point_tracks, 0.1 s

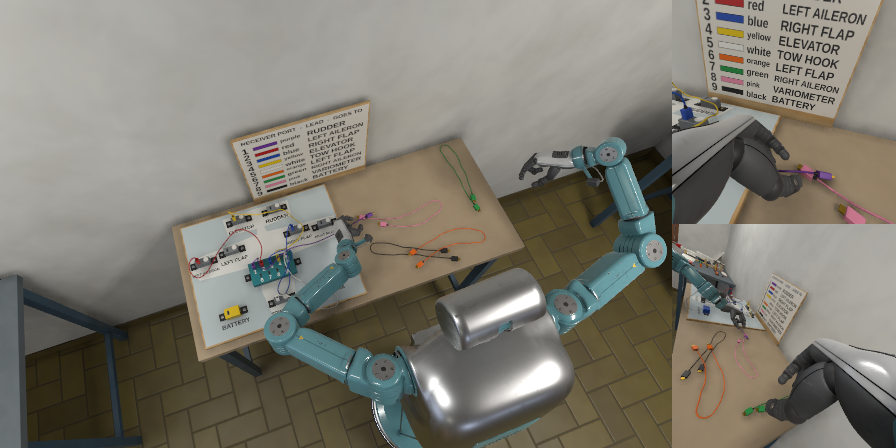R 586 -134 1286, -26 53 80, -85 -52 6, 15, tips 15 25 125, 15 68 126, 7 43 74. L 66 -3 1458, 52 -25 82, 75 60 -30, 15, tips 15 -26 124, 15 -68 125, 6 -43 74. Base. Camera 1356, -2 -43 -90
0: (554.9, 152.5, 1.189)
1: (533.0, 181.8, 1.284)
2: (522.8, 175.9, 1.287)
3: (0.015, 0.025, 0.125)
4: (0.015, 0.068, 0.126)
5: (0.007, 0.043, 0.074)
10: (336.2, 231.2, 1.360)
11: (358.2, 225.0, 1.452)
12: (350.5, 219.0, 1.463)
13: (0.015, -0.026, 0.124)
14: (0.015, -0.068, 0.125)
15: (0.006, -0.043, 0.074)
base: (0.000, 0.000, 0.000)

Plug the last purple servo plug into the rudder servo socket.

0: (554.8, 152.5, 1.189)
1: (533.0, 181.8, 1.284)
2: (522.8, 176.0, 1.287)
3: (0.015, 0.025, 0.124)
4: (0.015, 0.067, 0.125)
10: (335.5, 229.0, 1.358)
11: (358.0, 224.9, 1.450)
12: (350.5, 218.7, 1.462)
15: (0.006, -0.043, 0.073)
